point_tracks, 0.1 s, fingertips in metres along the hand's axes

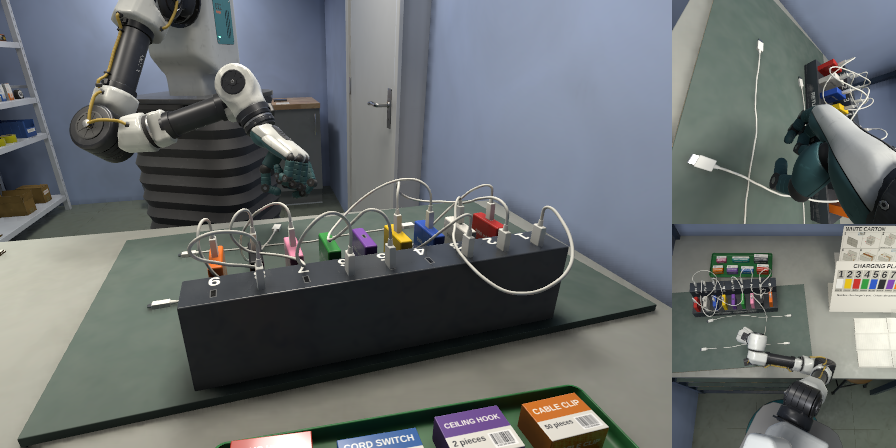R -96 -47 749, -11 98 16, 97 14 -20, 12, tips 17 28 107, 18 66 108, 6 44 74, -10 40 66, -21 40 59. Base. Camera 347, -2 -92 -39
0: (290.2, 134.2, 0.730)
1: (276.8, 197.2, 0.752)
2: (292.5, 199.2, 0.745)
3 thumb: (0.017, 0.028, 0.107)
4 index: (0.018, 0.066, 0.108)
5 middle: (0.006, 0.044, 0.074)
6 ring: (-0.010, 0.040, 0.066)
7 little: (-0.021, 0.040, 0.059)
base: (0.000, 0.000, 0.000)

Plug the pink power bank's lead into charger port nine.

0: (277.0, 142.1, 0.759)
1: (271.0, 202.0, 0.796)
2: (286.5, 202.7, 0.793)
4 index: (0.017, 0.066, 0.108)
5 middle: (0.006, 0.043, 0.075)
7 little: (-0.021, 0.040, 0.060)
